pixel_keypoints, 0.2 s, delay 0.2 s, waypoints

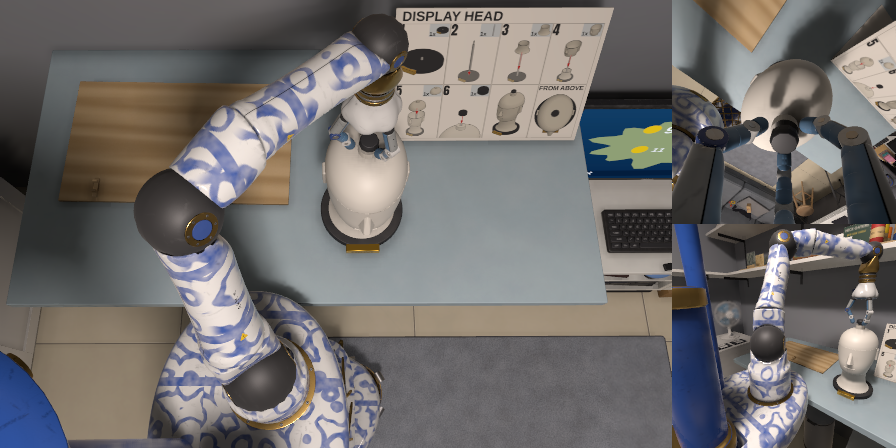R 53 -140 991, -1 35 94, 98 -16 7, 41, tips 0 -29 147, 25 14 146, -24 14 147. Base. Camera 1213, 0 -33 -94

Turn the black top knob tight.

R535315501521396493541351509t500500500i500500500m500501500
